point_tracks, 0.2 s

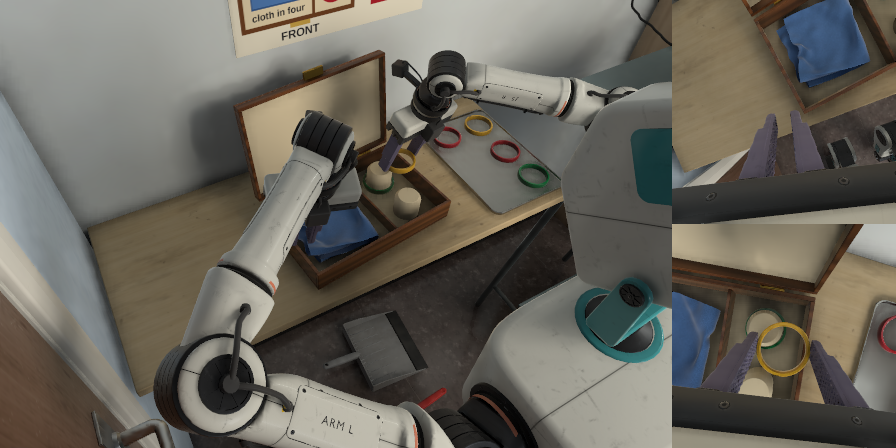R 134 -143 1084, -20 42 89, 81 -45 39, 69. L -56 19 838, -16 45 88, 96 -12 24, 19. Base. Camera 1652, 2 -64 -77
0: (417.3, 122.3, 0.978)
1: (381.9, 164.2, 1.067)
2: (413.6, 147.6, 1.101)
10: (309.2, 198.5, 0.732)
11: (312.2, 232.8, 0.843)
12: (289.2, 235.8, 0.833)
base: (0.000, 0.000, 0.000)

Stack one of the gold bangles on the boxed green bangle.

0: (401.0, 125.0, 0.984)
1: (368.0, 164.8, 1.075)
2: (398.5, 150.0, 1.107)
10: (309.1, 198.5, 0.732)
11: (312.2, 232.8, 0.843)
12: (289.2, 235.8, 0.833)
